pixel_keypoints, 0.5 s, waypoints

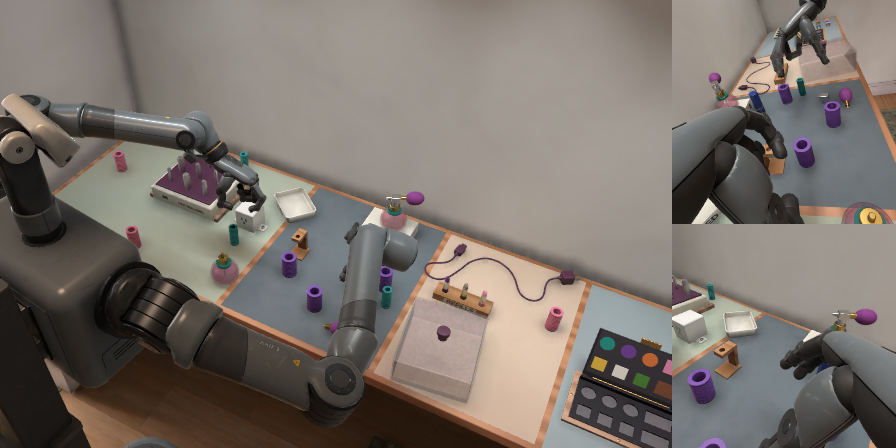R 33 78 1504, -51 54 67, 25 -66 71, 92, tips 16 -8 123, 29 101 125, 6 101 125, -13 40 66. L -227 -33 1586, -3 92 39, -100 -4 1, 23, tips 18 -19 108, 26 -73 109, 6 -44 75, -13 -40 67. Base. Camera 1230, 3 -73 -68

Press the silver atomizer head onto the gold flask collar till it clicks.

R542509500508575502519527498t500499500i500500500m500500500r500500500 L404407500393478500417479500t499514513i502482514m500489529r500500499 B500500500
